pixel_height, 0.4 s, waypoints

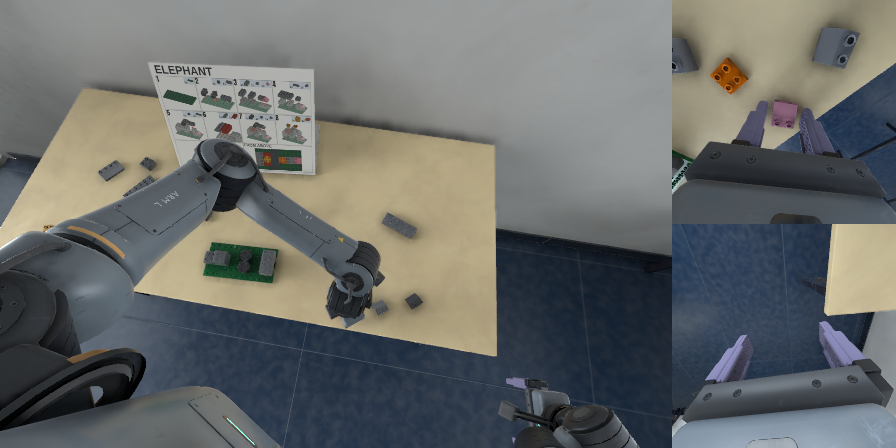R 366 725 -119, 0 100 0, 7 0 100, 94. L 23 839 93, 0 100 0, 43 0 -90, 47. Base. Camera 862, 0 93 36, 100 0 0

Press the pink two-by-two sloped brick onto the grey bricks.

R518410137 L344308021500500500453 B500500500
